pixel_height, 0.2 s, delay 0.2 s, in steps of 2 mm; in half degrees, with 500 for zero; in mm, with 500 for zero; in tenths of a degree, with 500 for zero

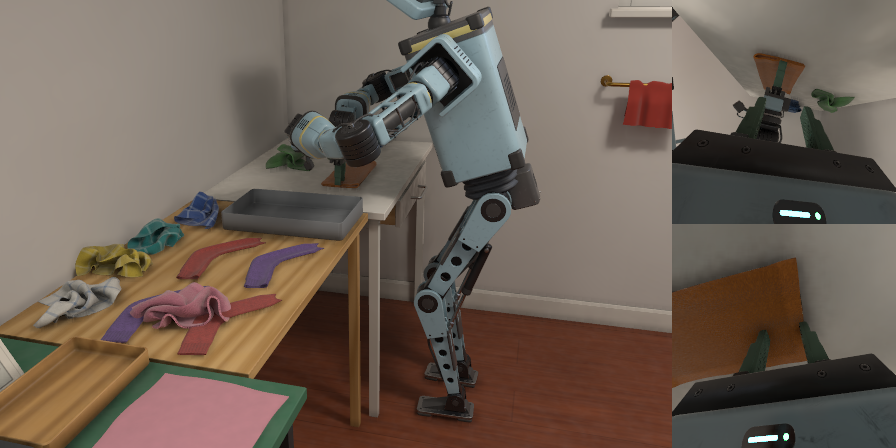R 0 690 2234, -5 100 1, -28 0 -96, 43. L -62 556 2073, 25 58 77, -95 0 31, 49. Base. Camera 1489, -1 36 93, 100 2 0

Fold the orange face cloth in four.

R339180398500500500494 L319154466 B500500500
